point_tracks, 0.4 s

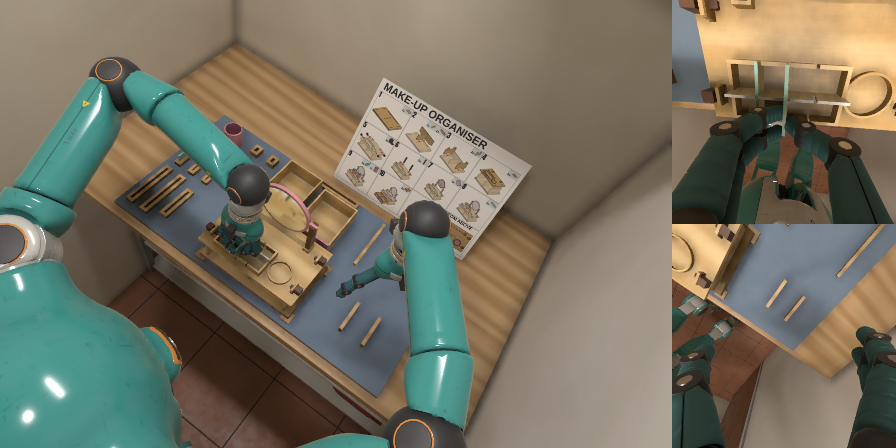R 90 126 867, -17 53 83, 98 -1 21, 126, tips 0 -81 142, 12 80 143, -12 79 144. L -206 49 976, -24 49 84, 80 59 -11, 0, tips 0 7 144, 12 -6 146, -12 -6 146. Base. Camera 1020, 17 -52 -84
0: (401.3, 260.1, 0.768)
1: (345.2, 291.4, 0.852)
2: (419.4, 288.3, 0.882)
3: (0.000, -0.081, 0.142)
4: (0.012, 0.080, 0.143)
5: (-0.012, 0.079, 0.144)
10: (242.4, 217.9, 0.876)
11: (241.8, 248.9, 0.975)
12: (234.5, 243.3, 0.977)
13: (0.000, 0.007, 0.144)
14: (0.012, -0.006, 0.146)
15: (-0.012, -0.006, 0.146)
base: (0.000, 0.000, 0.000)

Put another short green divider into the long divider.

0: (401.3, 260.0, 0.768)
1: (345.1, 291.3, 0.852)
2: (419.4, 288.2, 0.882)
5: (-0.012, 0.080, 0.143)
10: (242.4, 218.6, 0.879)
11: (241.8, 249.5, 0.978)
12: (234.5, 243.9, 0.980)
13: (0.000, -0.020, 0.127)
14: (0.012, 0.015, 0.134)
15: (-0.012, 0.017, 0.133)
